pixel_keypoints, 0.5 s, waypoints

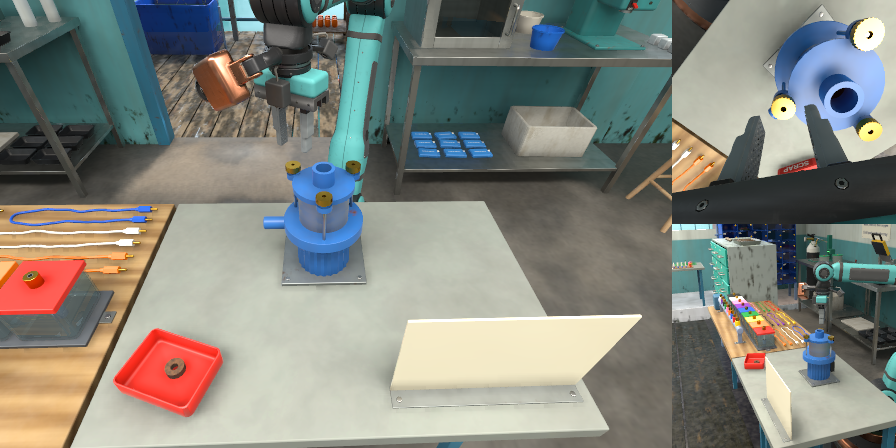R -72 -144 636, -2 75 66, 88 33 -34, 39. Camera 582, 2 -75 -66

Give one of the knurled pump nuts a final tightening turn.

R481159465451281452514283487
